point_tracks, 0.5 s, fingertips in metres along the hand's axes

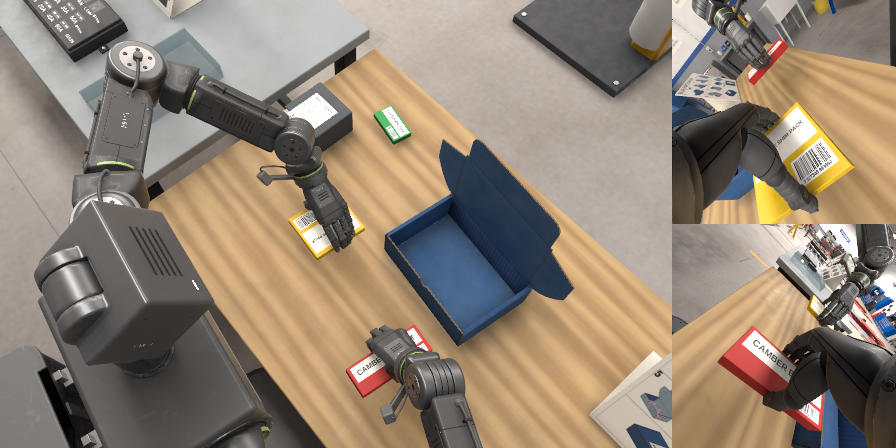R 88 244 1088, 4 44 90, -55 -74 39, 51, tips 12 8 104, 18 71 105, 3 71 105, -10 71 102, -23 74 92. L -23 6 1220, 4 44 90, -55 -74 39, 81, tips 15 19 99, 17 -93 102, 3 -93 104, -10 -92 101, -23 -87 86. Base. Camera 2034, -4 -44 -90
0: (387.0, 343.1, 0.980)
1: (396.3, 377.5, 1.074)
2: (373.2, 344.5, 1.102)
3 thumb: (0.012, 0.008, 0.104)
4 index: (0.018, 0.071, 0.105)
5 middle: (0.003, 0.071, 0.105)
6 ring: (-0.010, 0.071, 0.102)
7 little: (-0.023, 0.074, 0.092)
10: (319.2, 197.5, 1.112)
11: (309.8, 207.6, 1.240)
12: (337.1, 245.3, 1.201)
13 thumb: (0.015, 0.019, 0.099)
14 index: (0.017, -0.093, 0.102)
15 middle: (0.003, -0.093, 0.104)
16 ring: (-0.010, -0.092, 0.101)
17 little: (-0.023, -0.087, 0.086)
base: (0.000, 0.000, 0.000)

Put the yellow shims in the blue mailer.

0: (386.0, 343.7, 0.979)
1: (393.2, 374.4, 1.076)
2: (374.9, 348.2, 1.097)
3 thumb: (0.014, 0.032, 0.100)
4 index: (0.018, 0.057, 0.104)
5 middle: (0.003, 0.063, 0.104)
6 ring: (-0.010, 0.068, 0.102)
7 little: (-0.023, 0.075, 0.092)
10: (318.3, 197.9, 1.111)
11: (309.1, 207.8, 1.238)
12: (336.4, 245.5, 1.199)
13 thumb: (0.011, 0.008, 0.102)
14 index: (0.017, -0.079, 0.105)
15 middle: (0.004, -0.085, 0.105)
16 ring: (-0.010, -0.086, 0.103)
base: (0.041, 0.001, -0.002)
